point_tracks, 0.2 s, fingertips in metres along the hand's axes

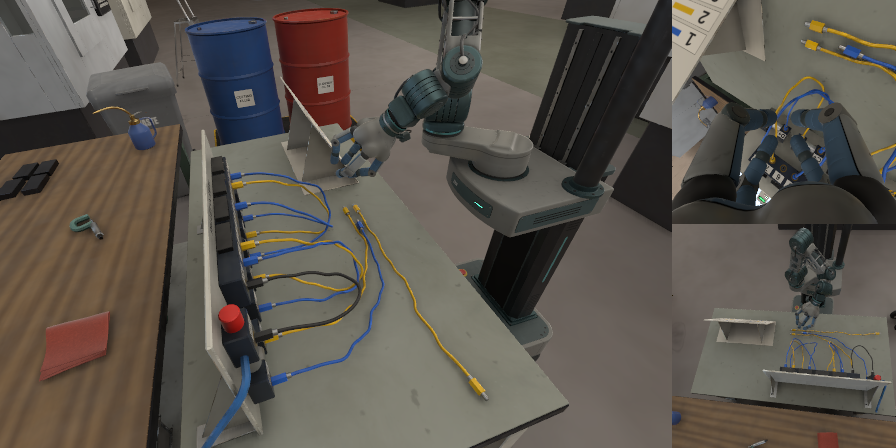R 21 -148 834, -60 42 68, -25 71 -66, 33, tips 0 -26 158, 26 0 157, 0 26 157, -26 0 157. Base. Camera 632, -6 -76 -65
0: (375.4, 136.2, 0.752)
1: (345.5, 158.6, 0.851)
2: (340.7, 171.0, 0.816)
3 thumb: (0.000, -0.026, 0.158)
4 index: (0.026, 0.000, 0.157)
5 middle: (0.000, 0.026, 0.157)
6 ring: (-0.026, 0.000, 0.157)
base: (0.000, 0.000, 0.000)

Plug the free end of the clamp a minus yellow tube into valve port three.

0: (379.7, 145.6, 0.759)
1: (348.2, 164.3, 0.858)
2: (348.4, 180.5, 0.831)
3 thumb: (0.000, -0.026, 0.157)
